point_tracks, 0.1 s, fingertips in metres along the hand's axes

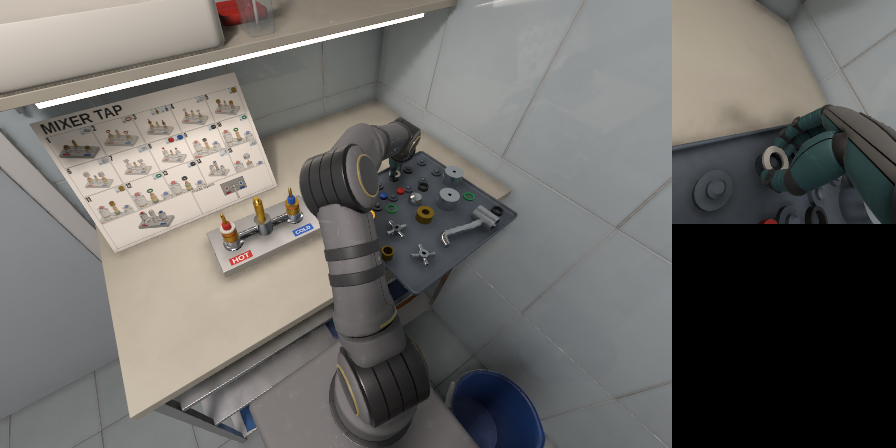R 167 -147 861, 0 64 77, 35 -72 60, 25, tips 13 21 105, 20 59 106, 5 59 105. Base. Head -34 50. Camera 591, 0 -64 -77
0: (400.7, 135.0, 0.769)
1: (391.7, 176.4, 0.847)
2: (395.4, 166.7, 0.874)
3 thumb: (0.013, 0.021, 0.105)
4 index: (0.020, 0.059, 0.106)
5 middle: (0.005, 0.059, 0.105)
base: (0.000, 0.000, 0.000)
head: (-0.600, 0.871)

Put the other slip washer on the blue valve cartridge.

0: (395.9, 127.8, 0.741)
1: (388.2, 169.8, 0.824)
2: (390.0, 163.0, 0.842)
3 thumb: (0.013, 0.028, 0.103)
4 index: (0.019, 0.055, 0.105)
5 middle: (0.006, 0.055, 0.104)
head: (-0.602, 0.872)
